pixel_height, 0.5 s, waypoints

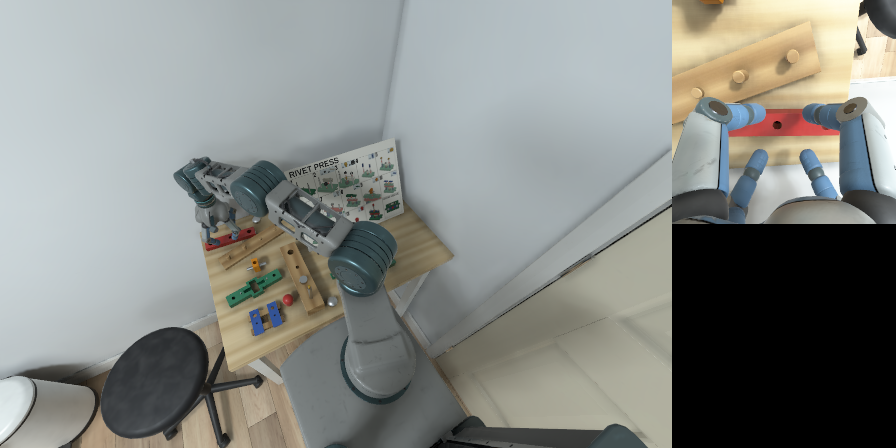R -402 739 541, -1 100 -1, -92 0 38, 65, tips 0 -42 157, 42 0 157, 0 42 157, -42 0 157. Base. Head -28 52. Camera 794, 0 79 62, 100 0 0

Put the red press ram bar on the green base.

R227237020501499499501t500500500i500500500m500500500r500500500 B500500500 E501500
